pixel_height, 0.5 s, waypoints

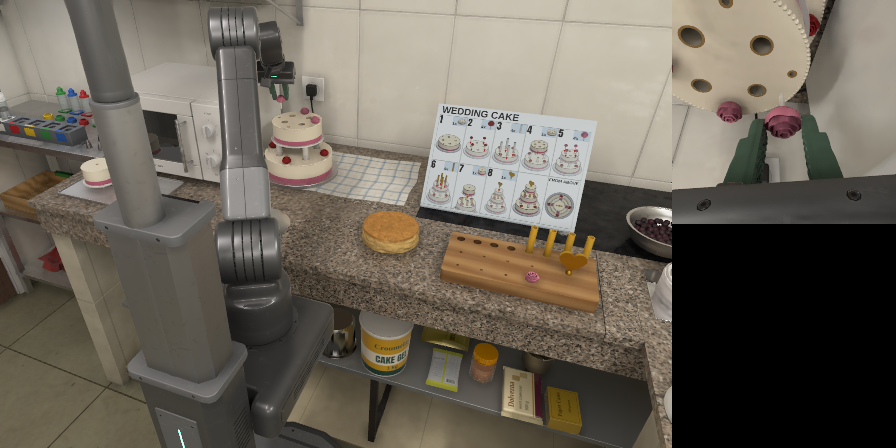R -175 487 1493, 5 87 49, -99 0 10, 27. Base. Camera 743, 0 54 84, 100 1 0

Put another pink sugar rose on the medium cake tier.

R277098242501500500494 B500500500
